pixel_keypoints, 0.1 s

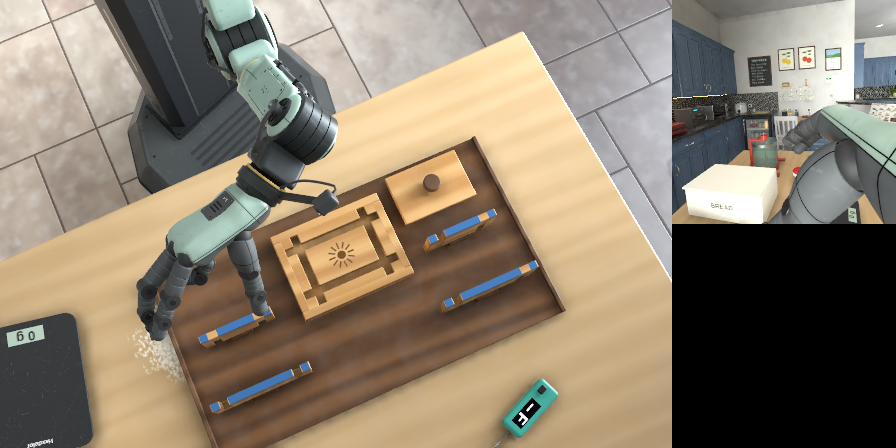R -161 114 992, -8 91 41, -88 12 -45, 115, tips 19 -13 147, 30 125 149, 8 126 150, -14 48 87. Base. Camera 1315, 0 -26 -96

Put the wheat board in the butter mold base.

R374504500t500500500i500500500m500500500r500500493 B500500500
